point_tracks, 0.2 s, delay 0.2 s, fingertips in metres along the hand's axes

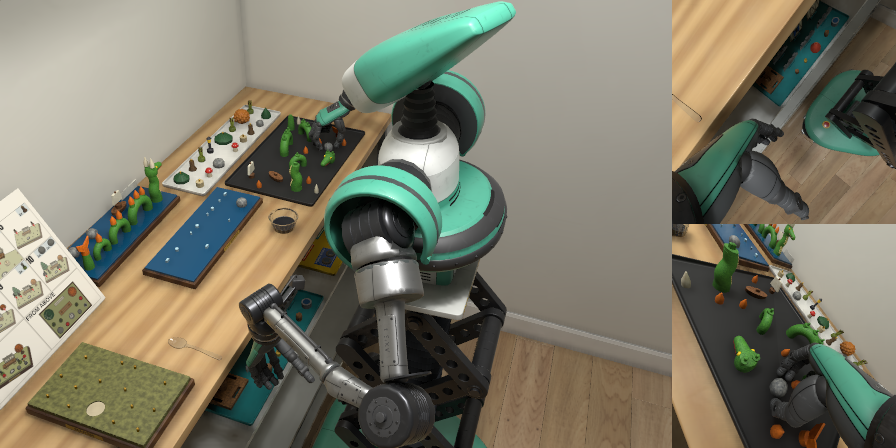R -24 -239 1948, -3 78 62, -99 7 -13, 34, tips 15 22 124, 24 71 125, 6 72 125, -10 40 66, -21 39 59. L -88 312 1321, 53 81 25, 61 -16 -78, 96, tips 15 12 123, 21 -106 124, 4 -106 125, -13 -107 122, -28 -104 102. Base. Camera 1035, 1 -79 -62
0: (328.0, 108.1, 1.873)
1: (336.0, 143.2, 1.951)
2: (318.2, 144.1, 1.944)
3 thumb: (0.015, 0.022, 0.124)
4 index: (0.024, 0.071, 0.125)
5 middle: (0.006, 0.072, 0.125)
6 ring: (-0.010, 0.040, 0.066)
7 little: (-0.021, 0.039, 0.059)
10: (258.8, 330.7, 1.291)
11: (308.2, 376.5, 1.276)
12: (276.4, 375.4, 1.366)
13 thumb: (0.015, 0.012, 0.123)
14 index: (0.021, -0.106, 0.124)
15 middle: (0.004, -0.106, 0.125)
16 ring: (-0.013, -0.107, 0.122)
17 little: (-0.028, -0.104, 0.102)
base: (0.000, 0.000, 0.000)

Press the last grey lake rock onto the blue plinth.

0: (328.0, 108.2, 1.873)
1: (334.2, 143.4, 1.951)
2: (320.0, 144.1, 1.945)
3 thumb: (0.015, 0.026, 0.124)
4 index: (0.024, 0.063, 0.125)
5 middle: (0.007, 0.065, 0.125)
10: (258.8, 330.7, 1.291)
11: (308.1, 376.5, 1.276)
12: (276.4, 375.3, 1.366)
